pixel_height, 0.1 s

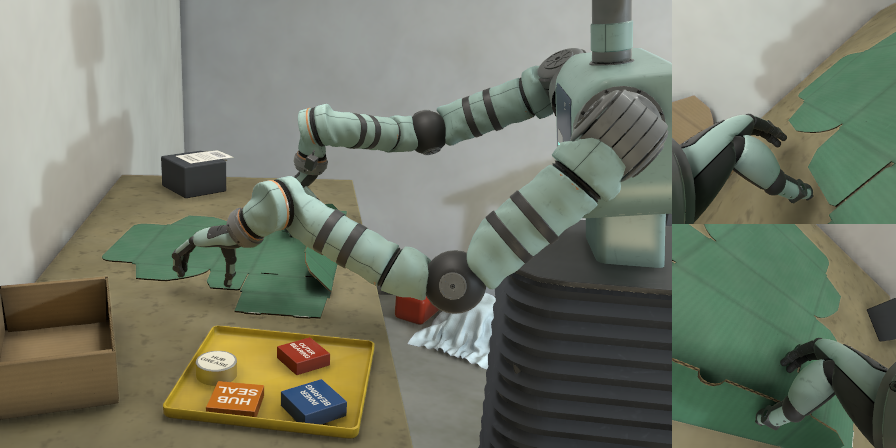R -38 507 1396, 39 91 -15, -83 42 37, 62, tips 11 0 104, 18 75 105, 3 75 105. L -197 506 1146, -18 96 20, 97 21 -11, 64, tips 12 -1 105, 17 -78 105, 4 -78 105. Base. Camera 537, 1 34 94, 100 -4 0

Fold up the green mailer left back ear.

R307230021500500498499t502501500i500501500m500500500 L204274029500500500500t500500500i500501500m500499500 B500500500
